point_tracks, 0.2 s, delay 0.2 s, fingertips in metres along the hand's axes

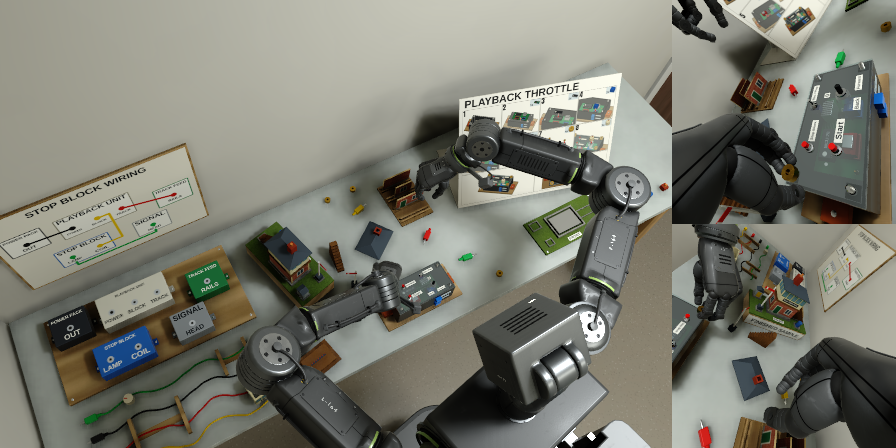R 214 -64 1433, 0 49 87, -99 14 -8, 8, tips 13 25 104, 13 54 105, 5 36 63, -8 34 56, -17 33 50. L 124 149 1440, -2 51 86, -27 83 -49, 18, tips 12 -23 105, 20 -54 105, 5 -54 105, -8 -34 51, -18 -34 47. Base. Camera 2256, 2 -49 -87
0: (435.0, 165.5, 1.328)
1: (433.7, 194.4, 1.434)
2: (421.9, 196.0, 1.432)
3 thumb: (0.013, 0.025, 0.104)
4 index: (0.013, 0.054, 0.105)
5 middle: (0.005, 0.036, 0.063)
6 ring: (-0.008, 0.034, 0.056)
7 little: (-0.017, 0.033, 0.050)
10: (394.0, 263.9, 1.337)
11: (386.6, 294.5, 1.431)
12: (390.4, 280.0, 1.450)
13 thumb: (0.012, -0.023, 0.105)
14 index: (0.020, -0.054, 0.105)
15 middle: (0.005, -0.054, 0.105)
16 ring: (-0.008, -0.034, 0.051)
17 little: (-0.018, -0.034, 0.047)
base: (0.000, 0.000, 0.000)

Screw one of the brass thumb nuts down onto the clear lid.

0: (435.0, 165.5, 1.329)
1: (433.7, 194.3, 1.434)
2: (421.9, 196.0, 1.432)
4 index: (0.012, 0.054, 0.105)
5 middle: (0.005, 0.036, 0.062)
6 ring: (-0.008, 0.034, 0.055)
7 little: (-0.018, 0.032, 0.049)
10: (394.4, 262.9, 1.336)
11: (394.0, 289.8, 1.435)
12: (384.2, 280.9, 1.446)
13 thumb: (0.013, -0.029, 0.105)
14 index: (0.020, -0.056, 0.106)
15 middle: (0.005, -0.050, 0.105)
16 ring: (-0.008, -0.034, 0.055)
17 little: (-0.018, -0.033, 0.049)
